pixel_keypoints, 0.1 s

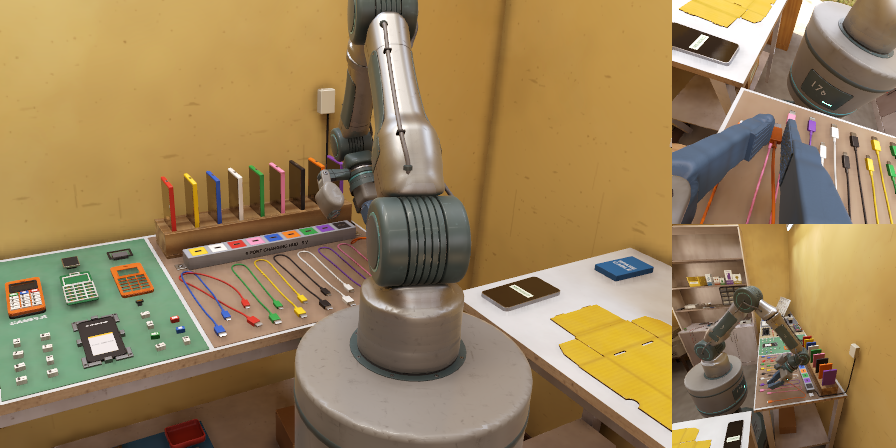R 103 47 1308, 28 90 -33, -89 11 -45, 14. Base. Camera 622, 3 -92 -39

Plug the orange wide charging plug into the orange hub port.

R527439492545521502536522506 B500500500
